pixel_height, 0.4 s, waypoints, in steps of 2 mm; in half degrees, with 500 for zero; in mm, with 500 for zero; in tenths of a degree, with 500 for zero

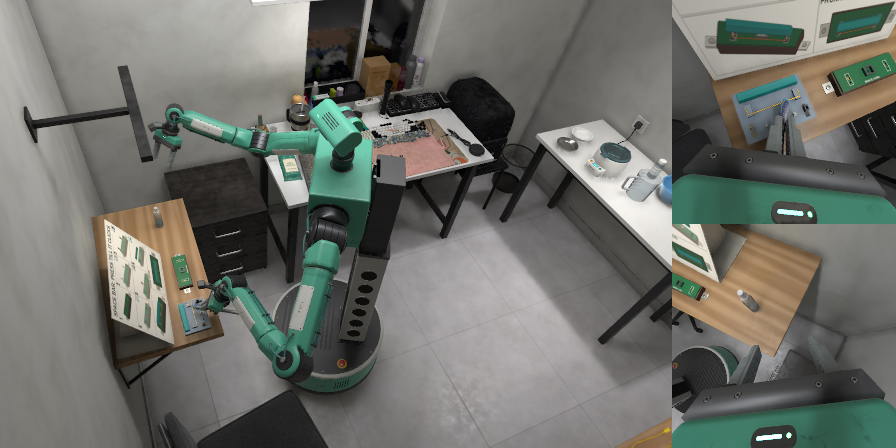R -581 1446 1553, -27 87 -42, -85 -1 53, 70. L -315 1594 950, -57 82 8, 13 0 99, 6. Base. Camera 2459, 8 75 66, 99 -11 0

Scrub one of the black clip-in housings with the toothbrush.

R161159506499500501500 L207318433500499499494 B500500500
